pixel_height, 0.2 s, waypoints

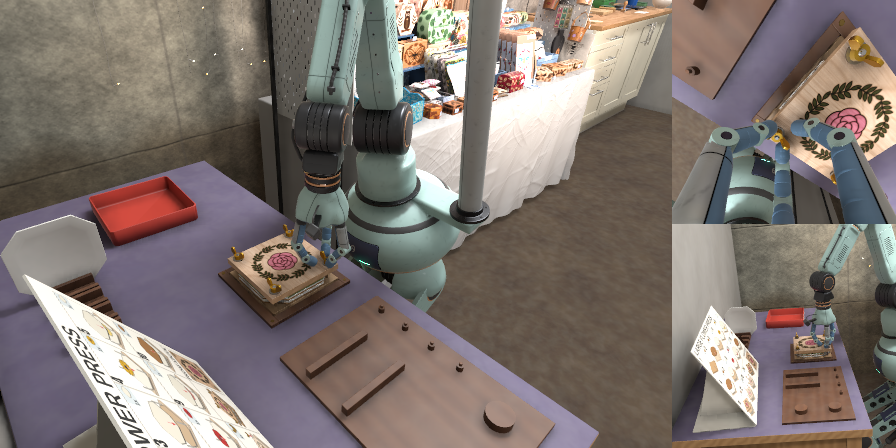R -19 495 649, -1 100 0, -79 0 62, 21, tips 0 -18 146, 15 9 146, -19 9 147. Base. Camera 560, 1 54 84, 100 -1 0

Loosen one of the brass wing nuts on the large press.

R322256064500490500499t500500500i500500500m505501499 B499500500
